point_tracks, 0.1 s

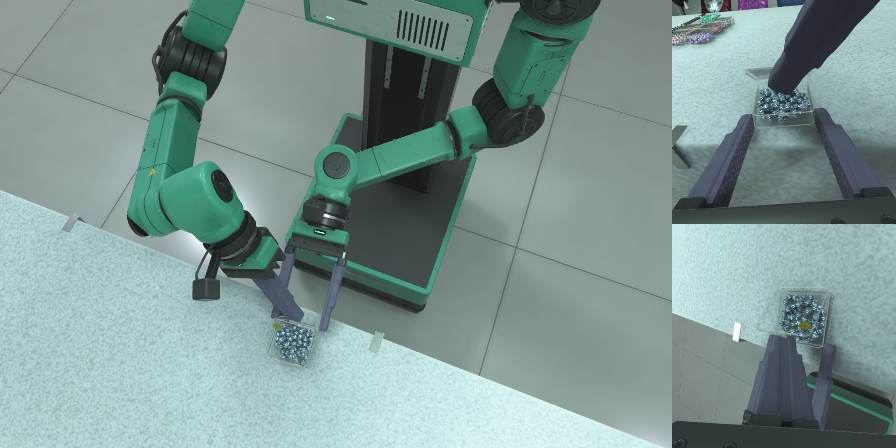R -60 125 791, 44 70 57, -81 3 59, 0. L -52 138 835, -24 97 -10, -97 -23 12, 61. Camera 1579, -2 -41 -91
0: (247.3, 255.6, 0.722)
1: (297.6, 312.6, 0.785)
2: (286.7, 311.7, 0.797)
10: (319.2, 237.6, 0.847)
11: (273.6, 309.1, 0.840)
12: (326.2, 322.6, 0.830)

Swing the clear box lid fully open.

0: (240.4, 267.9, 0.703)
1: (292.6, 325.5, 0.765)
2: (281.5, 324.4, 0.777)
10: (319.4, 237.1, 0.847)
11: (275.0, 308.9, 0.841)
12: (325.3, 321.8, 0.832)
